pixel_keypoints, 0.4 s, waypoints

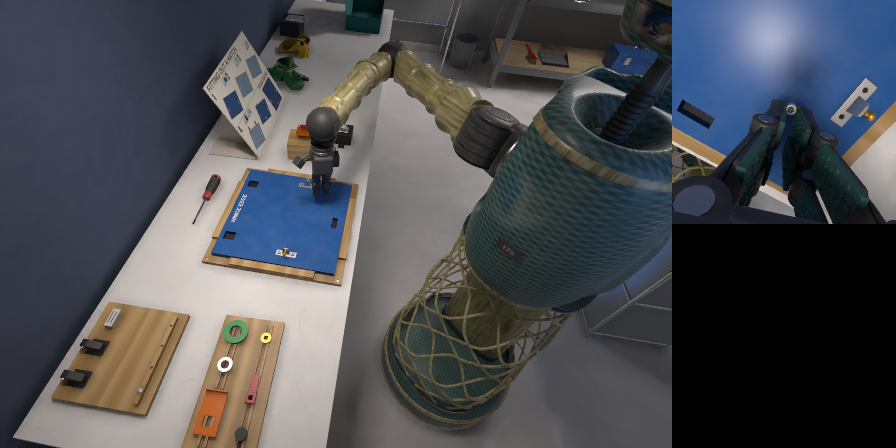R -47 -111 1118, -5 64 76, -15 -76 63, 10. Base. Camera 873, 5 -64 -77

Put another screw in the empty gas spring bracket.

R484391532484439532483432527 B500500500
